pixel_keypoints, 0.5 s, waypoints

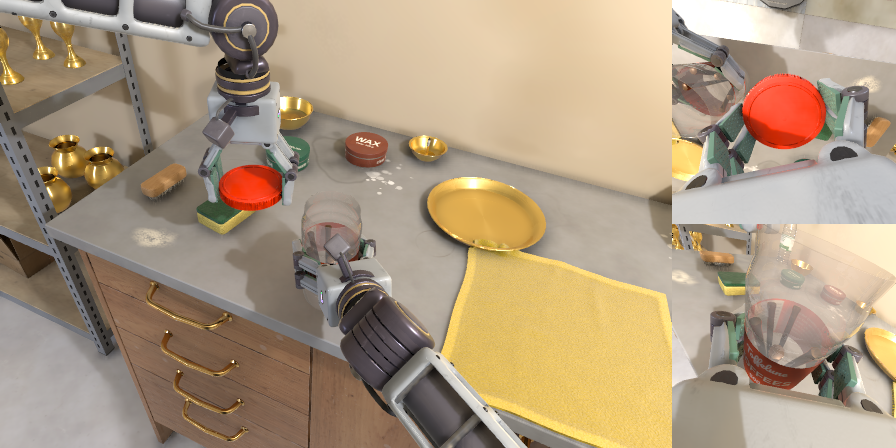R -10 43 699, -27 -35 90, 96 -15 23, 77. L -118 -51 668, -5 76 65, -100 -4 -3, 88. Camera 1480, 5 -76 -65

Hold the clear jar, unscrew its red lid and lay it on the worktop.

R517601503464550504519537501 L396428628371520612433522616
